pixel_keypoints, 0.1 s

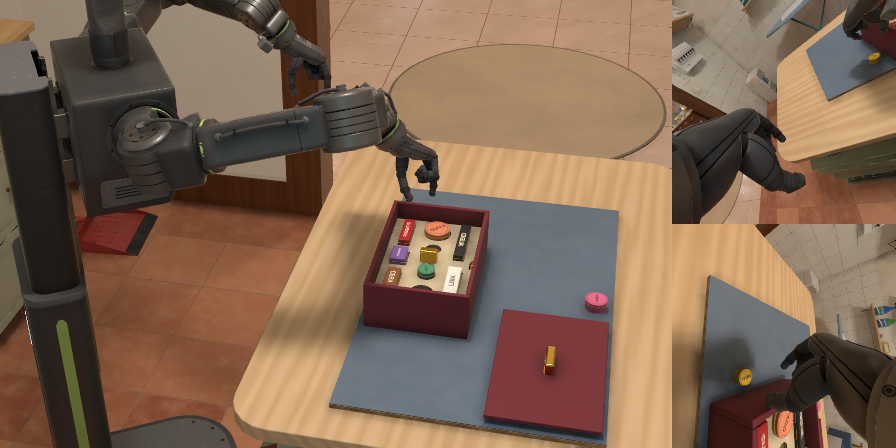R 157 -58 2071, 15 97 16, 88 -21 43, 23, tips 12 15 105, 13 64 105, 5 36 62, -8 34 55, -18 33 50. L -51 -272 2254, 2 84 54, -99 8 -9, 32, tips 13 -8 104, 12 -70 106, 5 -37 62, -9 -34 55, -18 -33 50. Base. Camera 1180, -2 -84 -54

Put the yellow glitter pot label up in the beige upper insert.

R573384510571482509593474510t500500500i500500500m500500499r500500500l500500499 L472216500462300500485297500t500501500i500500500m500500500r500500499l500500500 B500500500
